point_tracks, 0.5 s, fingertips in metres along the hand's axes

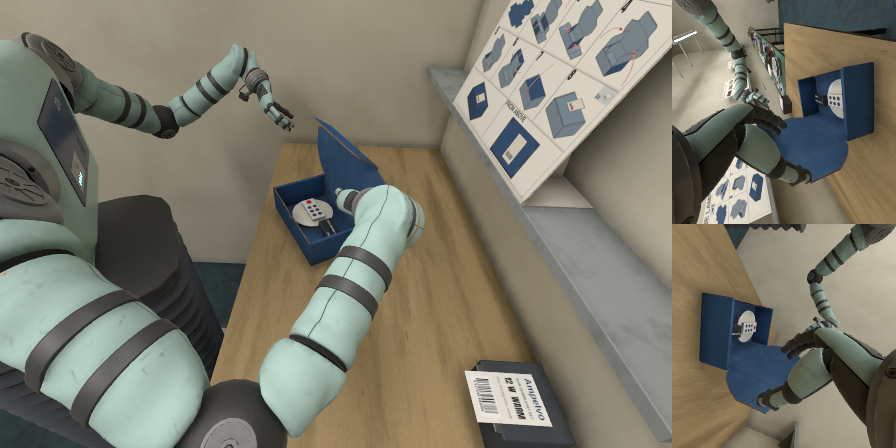R 53 -31 600, 38 5 92, -82 -45 36, 64, tips 12 1 104, 18 78 105, 3 78 105. L -131 -288 843, 74 48 47, -6 -65 76, 65, tips 12 0 105, 18 -78 106, 3 -78 105. Base. Camera 1405, 3 -73 -68
0: (339.6, 200.3, 0.489)
1: (380.2, 216.9, 0.584)
2: (344.2, 198.5, 0.615)
3 thumb: (0.012, 0.001, 0.104)
4 index: (0.018, 0.078, 0.105)
5 middle: (0.003, 0.078, 0.105)
10: (250.7, 90.3, 0.786)
11: (288.9, 114.2, 0.875)
12: (287.2, 126.0, 0.811)
13 thumb: (0.012, 0.000, 0.105)
14 index: (0.018, -0.078, 0.106)
15 middle: (0.003, -0.078, 0.105)
base: (0.000, 0.000, 0.000)

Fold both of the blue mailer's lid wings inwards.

0: (349.6, 205.4, 0.481)
1: (389.3, 211.6, 0.579)
2: (348.8, 199.3, 0.607)
3 thumb: (0.012, 0.000, 0.104)
10: (249.8, 93.2, 0.809)
11: (290.9, 114.2, 0.883)
12: (284.2, 128.1, 0.823)
13 thumb: (0.013, 0.000, 0.105)
14 index: (0.018, -0.078, 0.105)
